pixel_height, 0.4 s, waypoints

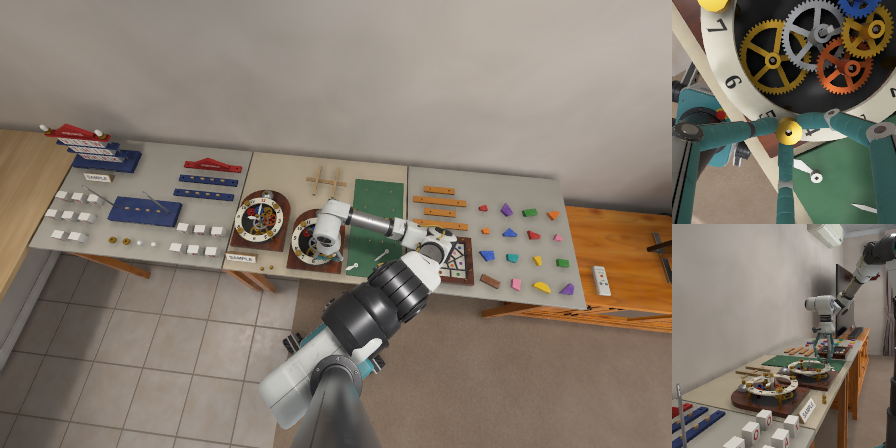R -32 1142 333, 0 100 -1, 90 1 44, 19, tips 0 -12 199, 17 10 199, -12 9 199. Base. Head -39 67. Camera 1228, 0 92 39, 100 0 0

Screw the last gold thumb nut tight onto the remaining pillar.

R328255087500616500485t501510497i479490493m517489493 B500500500
